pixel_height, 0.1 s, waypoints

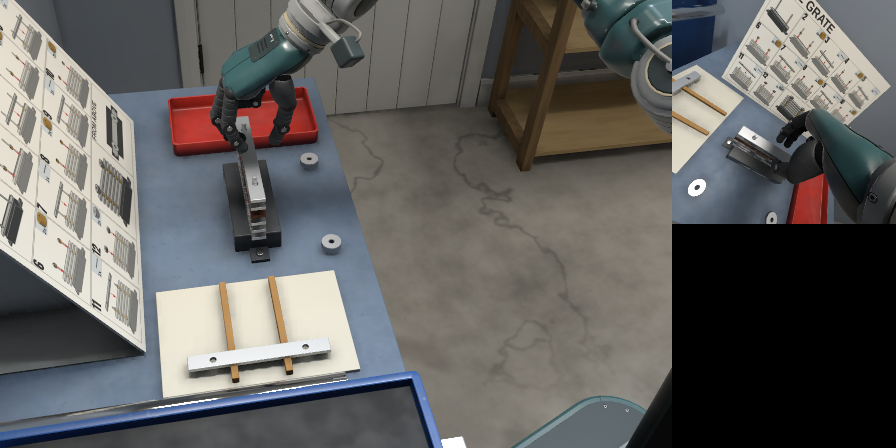R -66 647 776, 1 100 -1, -98 1 -20, 26, tips 15 27 125, 24 67 125, 6 68 126, -10 40 66, -22 39 60. Camera 782, 3 72 70, 100 -5 0

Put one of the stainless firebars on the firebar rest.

R248140122500500501501t500499500i500500500m500500500r500500500l500500499
